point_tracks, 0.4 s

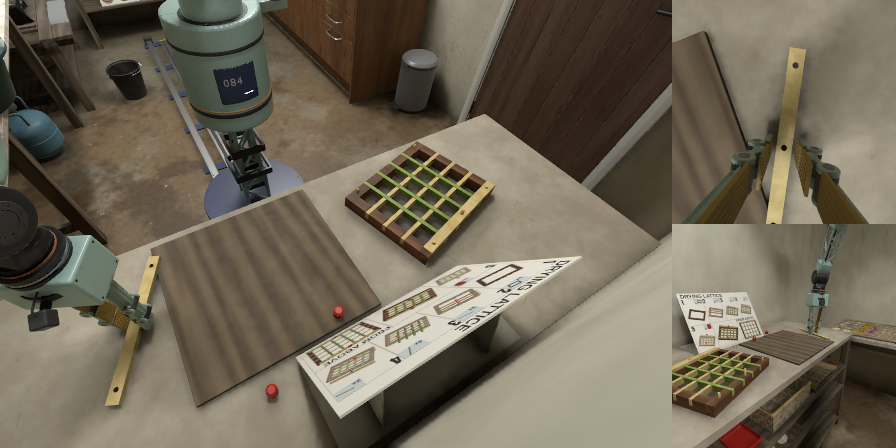R -404 187 655, 3 57 82, -100 7 -1, 36. Camera 680, 3 -60 -80
0: (92.1, 293.7, 0.557)
1: (144.9, 316.6, 0.655)
2: (116.4, 318.6, 0.655)

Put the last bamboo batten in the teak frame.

0: (92.0, 293.6, 0.556)
1: (135.7, 317.2, 0.655)
2: (125.5, 317.9, 0.655)
